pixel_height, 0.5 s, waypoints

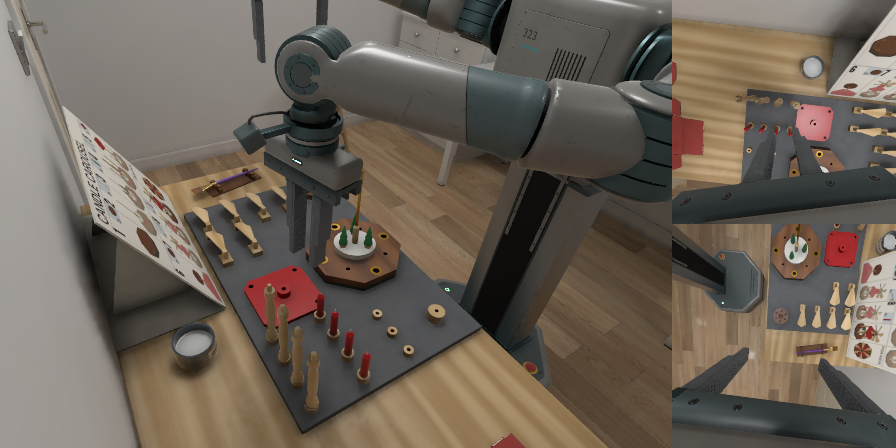R -82 278 952, 0 100 0, -88 0 -47, 128. L -18 401 444, -2 100 -3, -73 1 68, 30. Base. Camera 622, 4 62 78, 100 -6 0

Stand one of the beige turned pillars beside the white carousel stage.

R290052344 L283291180504500497500 B500500500
